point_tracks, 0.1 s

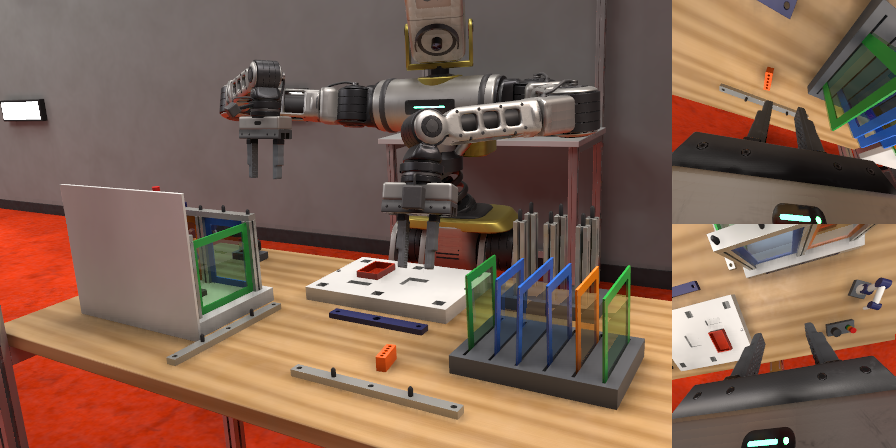R -153 -111 1472, -1 99 12, -82 -8 56, 57. L 125 58 1063, -7 99 -7, 92 3 -39, 32. Base. Camera 477, -7 -97 -24
0: (264.2, 116.0, 1.457)
1: (278.0, 172.6, 1.450)
2: (251.0, 171.3, 1.493)
10: (419.7, 184.1, 1.072)
11: (431.2, 261.0, 1.053)
12: (399.2, 259.1, 1.073)
base: (0.000, 0.000, 0.000)

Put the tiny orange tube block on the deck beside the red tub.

0: (238.9, 101.5, 1.463)
1: (254.9, 157.7, 1.462)
2: (228.7, 156.7, 1.506)
10: (407.0, 200.3, 1.070)
11: (417.6, 277.5, 1.047)
12: (385.5, 275.3, 1.067)
